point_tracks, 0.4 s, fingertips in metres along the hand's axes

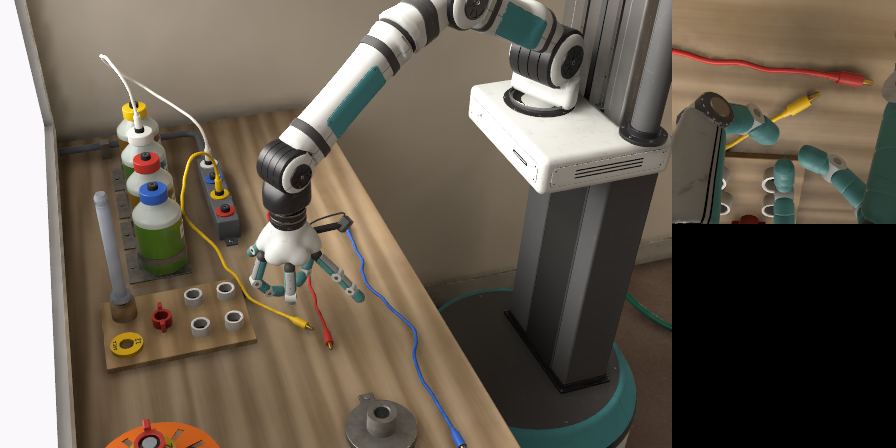R -76 115 1423, 1 81 59, -55 49 -67, 24, tips 0 -20 133, 113 -37 129, 12 16 132, -12 16 133, -113 -36 129. Base. Camera 998, 0 -81 -59
0: (287.9, 234.2, 1.352)
1: (298.2, 283.4, 1.438)
2: (283.0, 297.5, 1.408)
3 thumb: (0.000, -0.020, 0.133)
4 index: (0.113, -0.037, 0.129)
5 middle: (0.012, 0.016, 0.132)
6 ring: (-0.012, 0.016, 0.133)
7 little: (-0.113, -0.036, 0.129)
base: (0.000, 0.000, 0.000)

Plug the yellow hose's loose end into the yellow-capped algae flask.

0: (288.4, 246.6, 1.357)
1: (298.7, 294.7, 1.443)
2: (283.6, 309.2, 1.413)
4 index: (0.113, -0.036, 0.129)
5 middle: (0.012, 0.016, 0.133)
6 ring: (-0.011, 0.016, 0.132)
7 little: (-0.112, -0.036, 0.129)
